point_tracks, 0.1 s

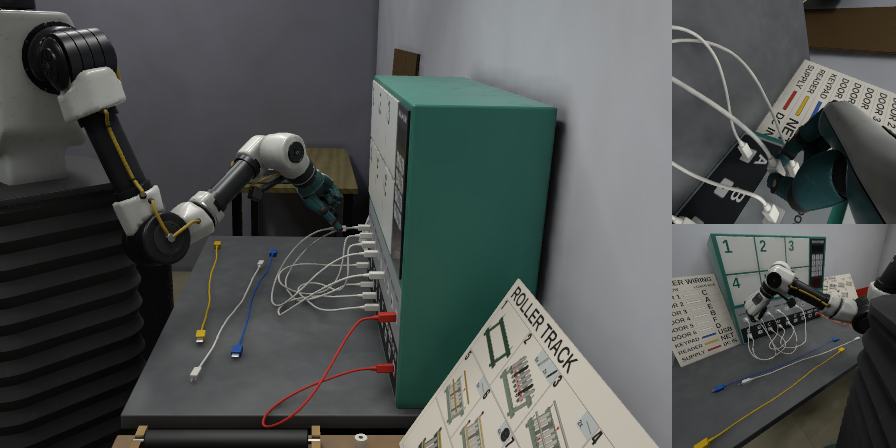R 2 3 1460, 65 76 10, -6 -8 99, 0, tips 15 37 124, 16 59 126, 7 45 63, -10 43 56, -22 42 51. Base. Camera 1386, 2 -96 -28
0: (300.7, 182.9, 1.448)
1: (336.4, 224.7, 1.450)
2: (335.8, 224.0, 1.470)
3: (0.015, 0.037, 0.124)
4: (0.016, 0.059, 0.126)
5: (0.007, 0.045, 0.063)
6: (-0.010, 0.043, 0.056)
7: (-0.022, 0.042, 0.051)
base: (0.000, 0.000, 0.000)

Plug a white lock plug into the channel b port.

0: (308.7, 205.1, 1.461)
1: (343.8, 246.9, 1.461)
2: (343.4, 245.9, 1.481)
3: (0.017, 0.055, 0.118)
4: (0.019, 0.040, 0.119)
